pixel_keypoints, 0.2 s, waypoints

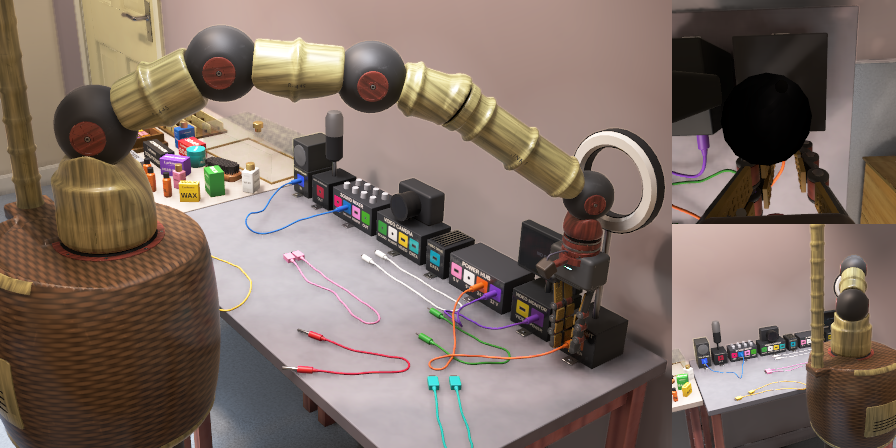R 414 204 1543, 0 91 43, 58 35 -74, 20. Base. Camera 1697, 0 -90 -43

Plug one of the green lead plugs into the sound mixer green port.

R735562488718644489735658488 B500500501
